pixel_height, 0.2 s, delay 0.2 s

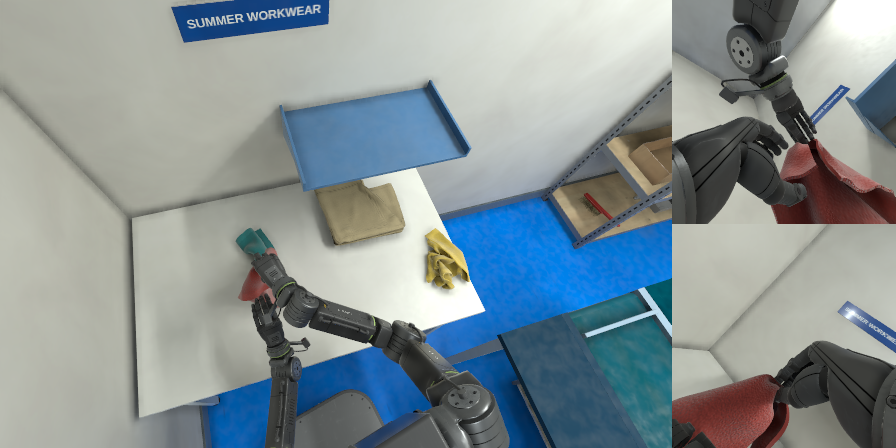R -163 912 345, -39 79 48, -50 -61 61, 3, tips 9 34 105, 18 48 107, 3 51 108, -11 40 102, -23 42 92. L -141 978 264, -40 4 92, 2 100 -3, 48, tips 13 -9 105, 18 -70 105, 3 -70 105, -10 -71 102, -24 -72 92. Base. Camera 1214, 5 88 47, 100 -6 0

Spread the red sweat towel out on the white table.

R257265302500500500497t506522491i499488495m501490496r500500500l500500500 L260288239500487500501t500500500i500500500r500500500l500500500 B500500500
